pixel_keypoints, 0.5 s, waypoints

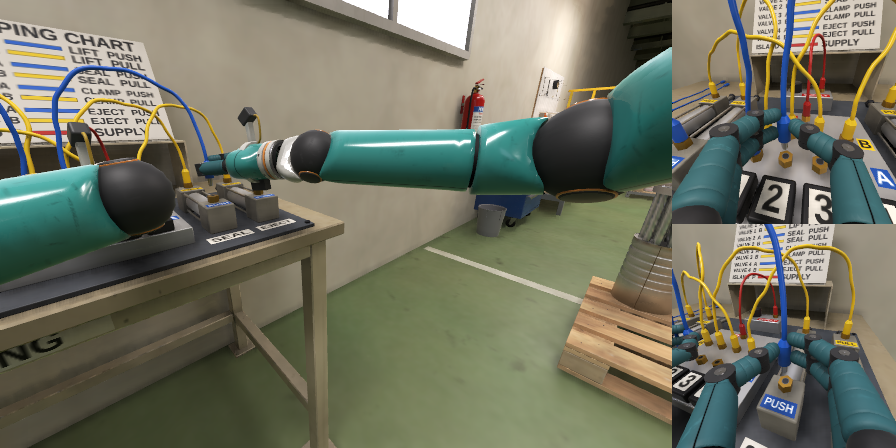R -233 -107 498, -87 -5 49, 48 -33 81, 8, tips 0 -13 144, 12 11 146, -12 13 146. L -386 -44 396, -81 -8 58, 59 -19 79, 7, tips 0 13 144, 12 -11 146, -12 -12 147. Base. Head -25 20. Camera 198, 0 -94 -34

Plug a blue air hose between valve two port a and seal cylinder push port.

R421415508371421514380418501t500520490i500483492m500484493 L265465511249458501231461516t500481491i500516493m500519492 E500500
